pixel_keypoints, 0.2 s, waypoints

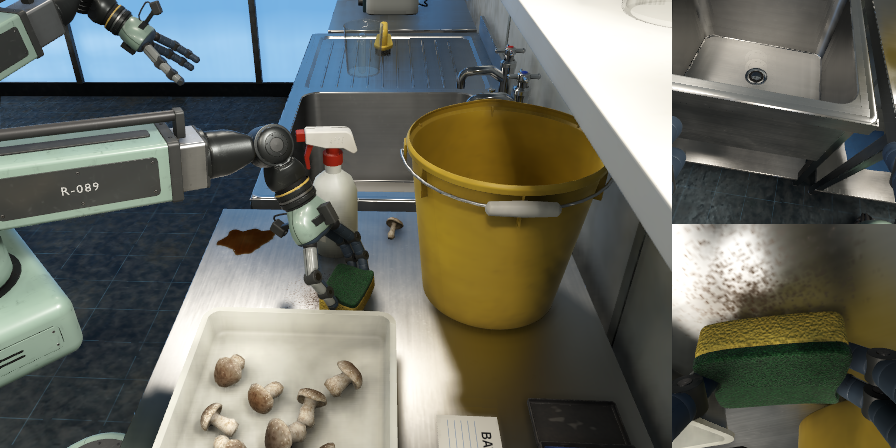R 15 90 973, 47 84 27, 45 -49 74, 76, tips 0 -51 146, 12 42 147, -12 42 147. L -328 -334 1329, 77 55 32, 2 48 -88, 126, tips 0 75 145, 12 -74 147, -12 -74 147. Camera 1535, -3 -84 -54

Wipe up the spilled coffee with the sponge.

R465469491489587496513548483t500506500i500495500m500495500 L301215500
